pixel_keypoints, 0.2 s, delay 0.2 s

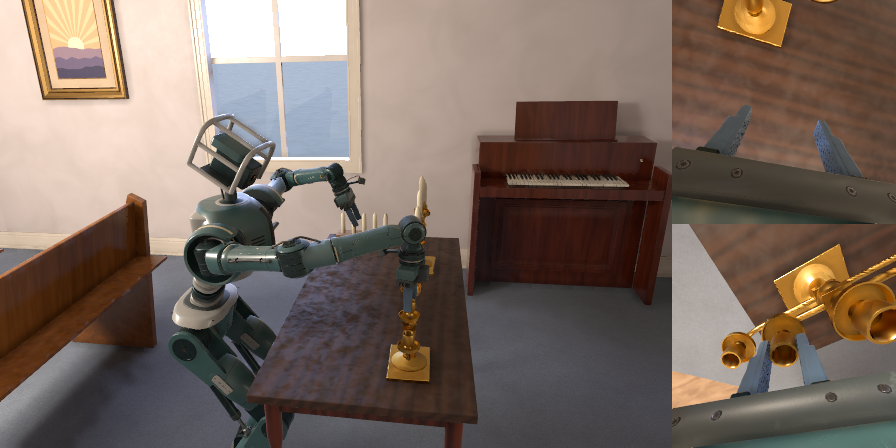R 195 211 1394, 2 94 33, 41 -31 86, 29. L 81 -15 2066, 43 87 23, -18 34 -92, 73. Base. Camera 930, -3 -94 -34

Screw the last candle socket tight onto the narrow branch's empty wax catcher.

R574557501571622510573617492 L506452500 B500500500
